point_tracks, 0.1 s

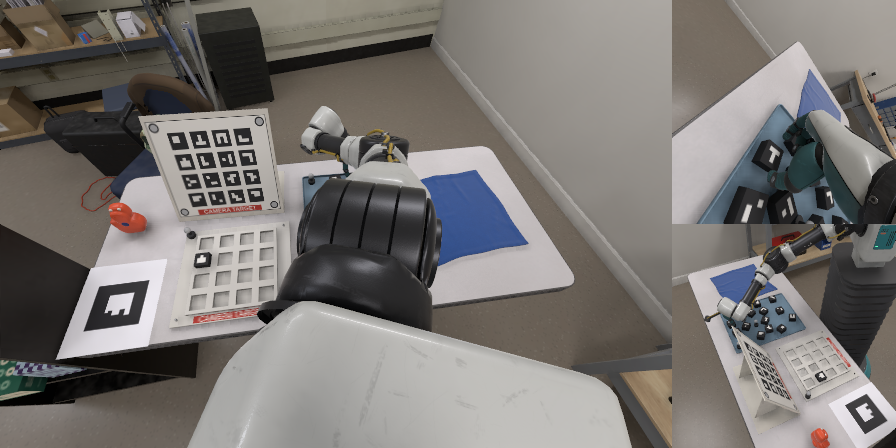R 75 -181 918, 3 70 71, 98 -16 11, 36, tips 15 12 124, 15 82 125, 6 43 74, -10 40 66, -22 39 59. Base. Head -75 57. Camera 724, 0 -54 -84
0: (357.5, 139.1, 0.832)
1: (348.7, 172.1, 0.914)
2: (364.3, 169.9, 0.921)
3: (0.015, 0.012, 0.124)
4: (0.015, 0.082, 0.125)
5: (0.006, 0.043, 0.074)
6: (-0.010, 0.040, 0.066)
7: (-0.022, 0.039, 0.059)
base: (0.000, 0.000, 0.000)
head: (-1.309, 0.995)

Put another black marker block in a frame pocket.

0: (356.7, 140.5, 0.840)
1: (348.0, 173.2, 0.922)
2: (363.5, 171.0, 0.929)
3: (0.015, 0.011, 0.124)
4: (0.016, 0.082, 0.125)
7: (-0.021, 0.039, 0.059)
head: (-1.307, 0.995)
